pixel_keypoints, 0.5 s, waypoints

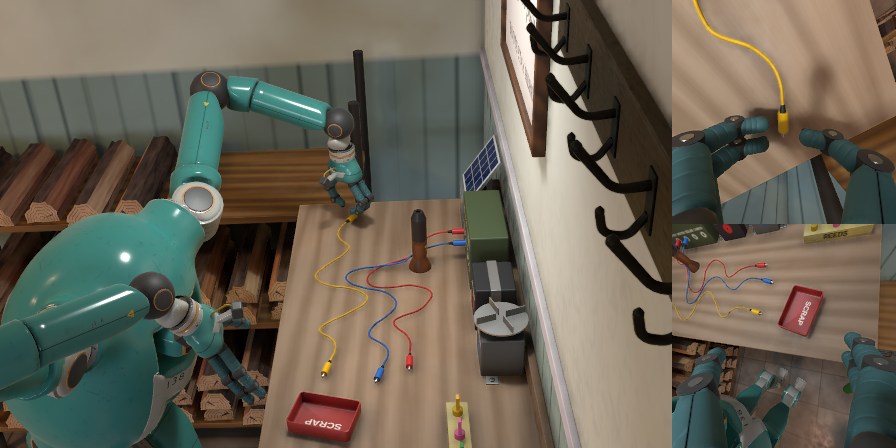R -148 225 1505, 56 50 66, 17 72 -68, 126, tips 0 -75 146, 12 74 147, -12 74 147. L 33 -36 2164, 12 82 56, -74 -31 60, 29, tips 0 24 130, 12 -22 130, -12 -22 131. Base. Camera 1141, -8 -85 -52

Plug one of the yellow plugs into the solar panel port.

R365653500 L508435508504492509522502507t500500500i500499501m500499500 B500500500
